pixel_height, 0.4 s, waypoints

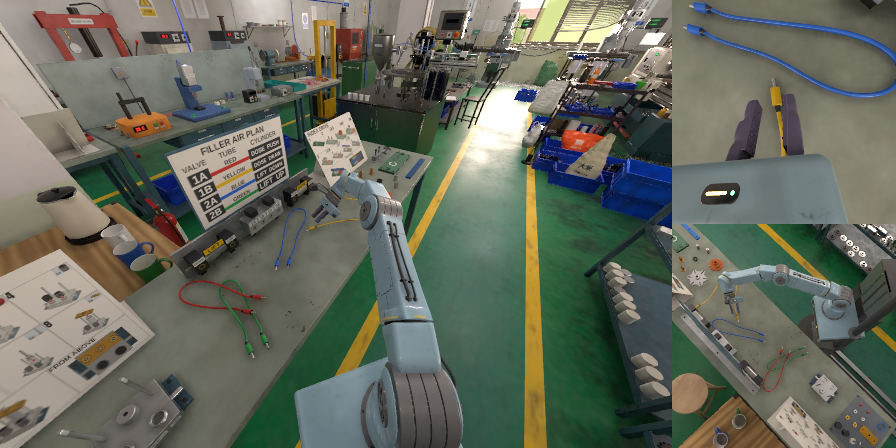R -86 588 720, -71 60 -37, -46 1 89, 26. Camera 643, 0 66 75, 100 0 0

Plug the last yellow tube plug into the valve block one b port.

R312225013500496500500
